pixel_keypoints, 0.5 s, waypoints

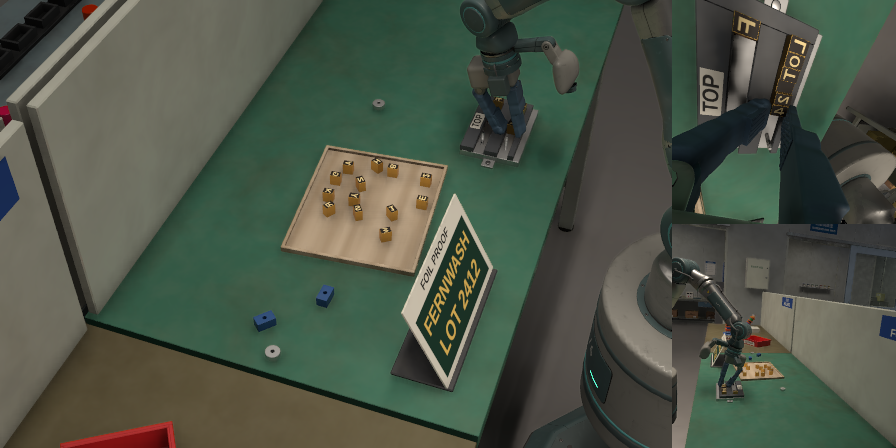R 333 -178 1861, 29 76 58, 88 2 -47, 18. Base. Camera 1225, -3 -71 -70

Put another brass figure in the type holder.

R665274500664356502692355498 B500500500
